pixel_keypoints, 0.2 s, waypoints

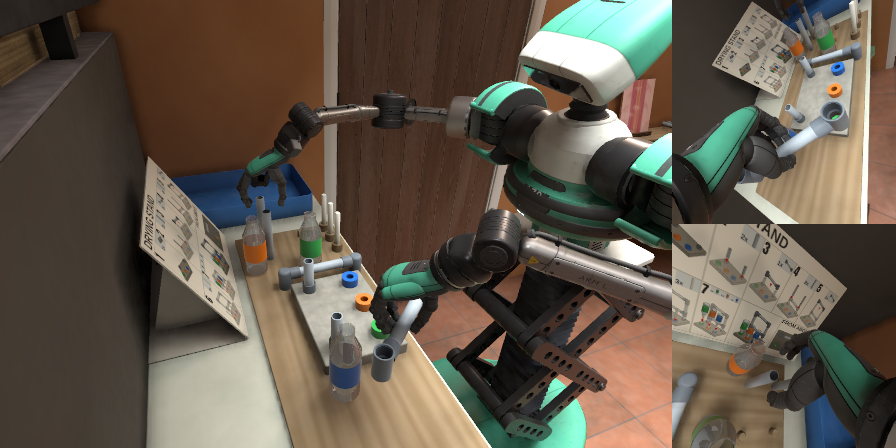R -172 -55 993, -1 86 52, -100 -1 -1, 62, tips 15 8 124, 24 85 126, 7 85 125, -10 41 66, -21 39 60. L 106 152 646, -2 86 51, 87 27 -42, 19, tips 15 -28 125, 21 -62 125, 4 -62 125, -12 -61 122, -28 -59 109. Camera 639, 1 -86 -51

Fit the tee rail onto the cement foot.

R424395500447465500410464500t500500500i500500499m500500500r500500499l501500499 L569507526569604532555599517t499494499i500502499m500500499r500502500
